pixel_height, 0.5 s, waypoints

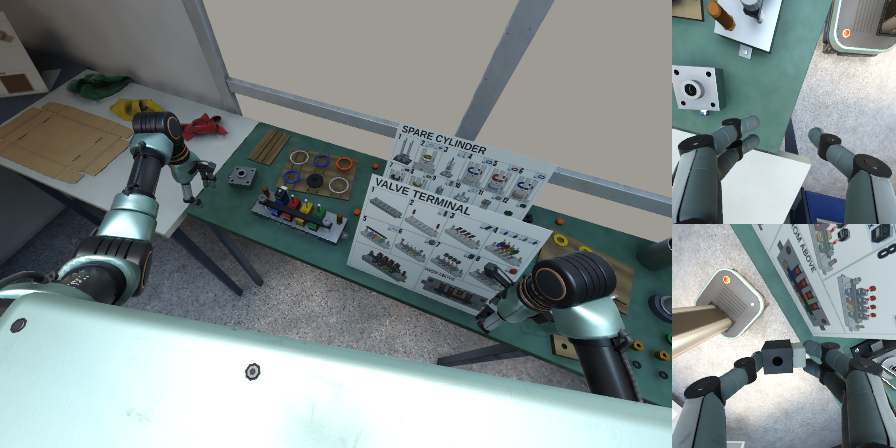R 339 611 129, 0 100 0, 78 0 62, 38, tips 0 -28 145, 12 28 146, -12 28 146. L -388 642 481, 1 100 -1, -15 0 -99, 53, tips 0 36 145, 12 -34 146, -12 -35 146. Base. Camera 788, 0 86 51, 100 0 0

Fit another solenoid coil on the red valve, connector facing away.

R490313177500500500486t500512497i500489497m500489497 L203192145500500500501t500500500i500500500m500500500 B501561667
